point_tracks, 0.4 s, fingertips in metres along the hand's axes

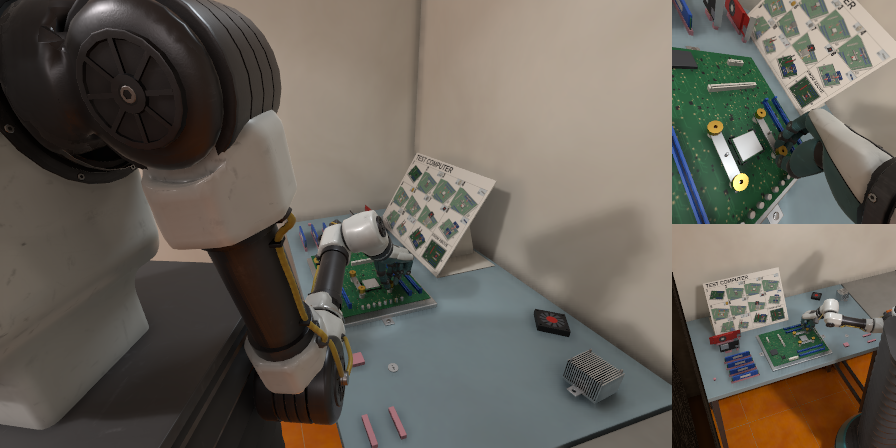R 133 145 778, 8 89 45, 67 -38 64, 7, tips 11 36 124, 23 57 125, 6 60 126, -10 42 57, -22 42 51. Base. Camera 510, -6 -91 -41
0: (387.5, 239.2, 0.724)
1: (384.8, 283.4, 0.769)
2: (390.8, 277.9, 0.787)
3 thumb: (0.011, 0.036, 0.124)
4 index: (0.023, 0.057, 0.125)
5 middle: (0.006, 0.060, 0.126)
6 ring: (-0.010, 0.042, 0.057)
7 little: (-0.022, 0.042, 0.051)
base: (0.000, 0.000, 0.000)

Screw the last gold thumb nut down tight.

0: (386.7, 238.5, 0.727)
1: (384.8, 281.6, 0.776)
2: (391.7, 279.2, 0.781)
3 thumb: (0.020, 0.062, 0.113)
4 index: (0.021, 0.045, 0.121)
5 middle: (0.006, 0.046, 0.119)
6 ring: (-0.011, 0.042, 0.057)
